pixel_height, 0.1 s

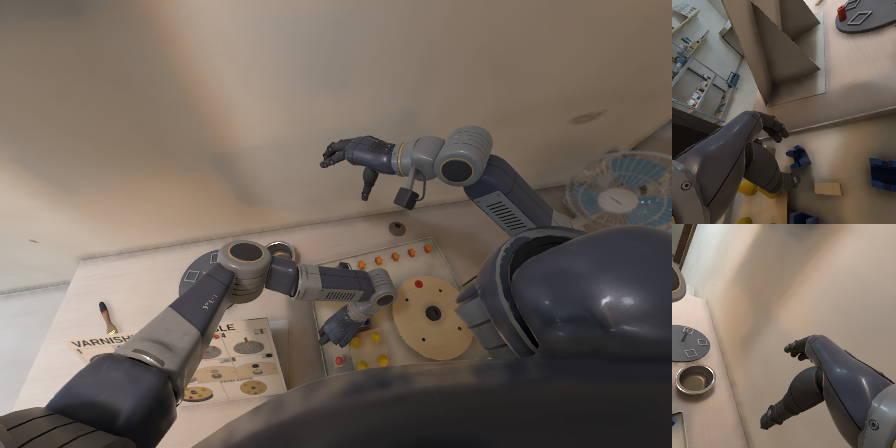R 21 367 355, -35 91 23, -76 -42 49, 96, tips 15 -12 123, 21 106 124, 4 106 125, -13 107 122, -28 104 102. L 1 725 101, 0 100 0, 80 0 60, 56, tips 15 -12 124, 24 -82 125, 6 -83 125, -10 -40 66, -22 -39 60. Base. Head -17 57. Camera 787, 0 84 54, 100 0 0

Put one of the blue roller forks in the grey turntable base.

R345178421500500500500t500500500r500500500 L336327054500500500490t500495500i500505500m500505500r500500500l501500500
